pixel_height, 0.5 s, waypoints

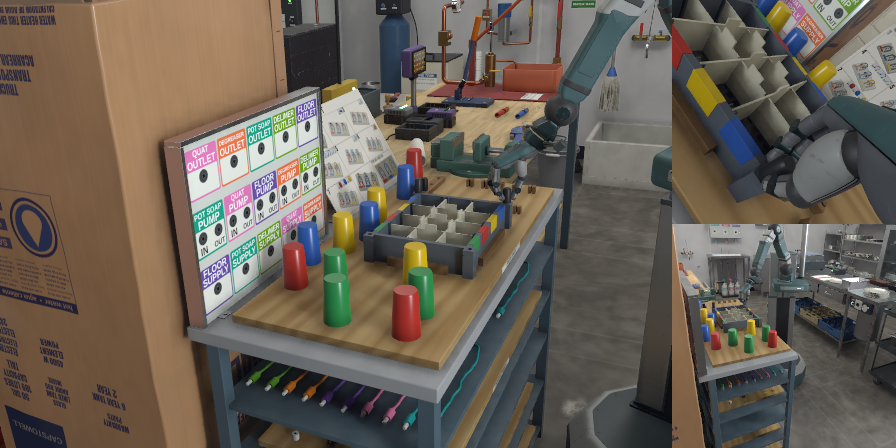R 394 585 1608, -1 100 0, -99 -1 16, 10, tips 15 34 124, 24 60 125, 6 59 124. Base. Camera 689, -2 37 93, 100 5 0

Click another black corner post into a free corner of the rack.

R506201085500500499490t506533484i497483493m499486493 B500500500
